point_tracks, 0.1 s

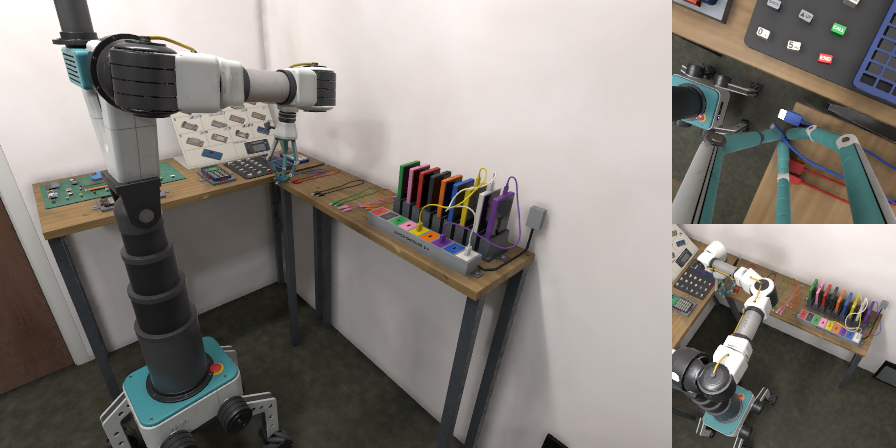R -193 -166 1369, -13 90 42, 85 -12 52, 9, tips 0 -11 199, 9 5 200, -9 4 199. Base. Camera 1358, 0 -88 -47
0: (284.1, 144.3, 1.319)
1: (277.9, 177.2, 1.361)
2: (285.3, 176.8, 1.376)
3: (0.000, -0.011, 0.199)
4: (0.009, 0.005, 0.200)
5: (-0.009, 0.004, 0.199)
base: (0.000, 0.000, 0.000)

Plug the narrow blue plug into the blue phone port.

0: (278.9, 145.4, 1.307)
1: (277.4, 178.3, 1.362)
2: (284.5, 176.8, 1.374)
3: (0.000, -0.010, 0.200)
5: (-0.009, 0.005, 0.199)
